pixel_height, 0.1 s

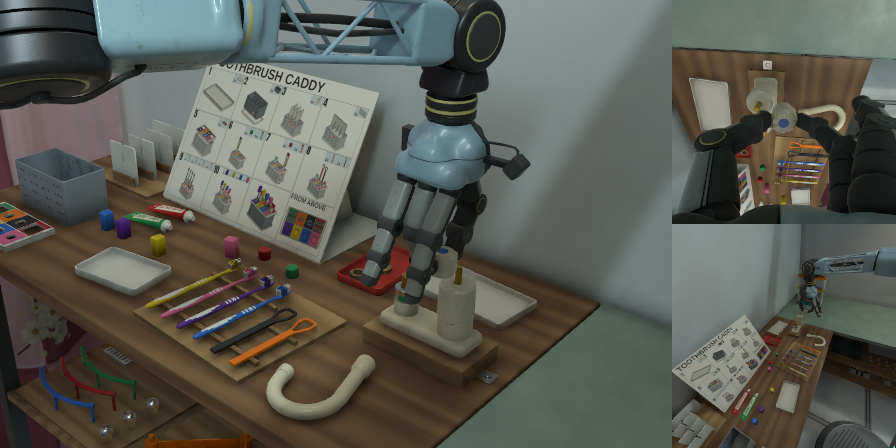R 132 493 940, 0 100 0, -67 0 -75, 28, tips 0 -27 175, 30 97 176, 0 24 177, -30 103 173. Camera 683, 0 44 90, 100 0 0

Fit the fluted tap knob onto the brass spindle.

R455235198500500499485t500531486i500498500m500454475r500505497
